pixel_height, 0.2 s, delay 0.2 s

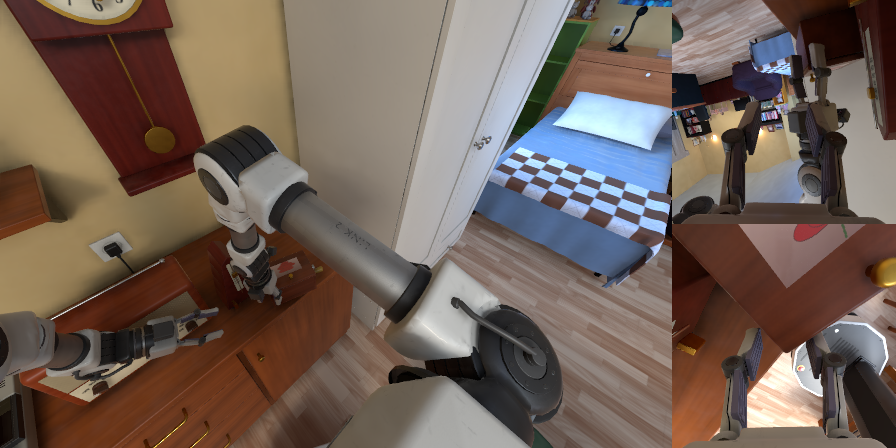R -198 709 414, 2 99 11, 99 -1 -14, 44. L -301 633 299, 77 42 48, -41 -26 87, 44. Camera 779, 0 69 72, 100 0 0

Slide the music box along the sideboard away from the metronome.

R276295047501501500500 L213323147500500500500
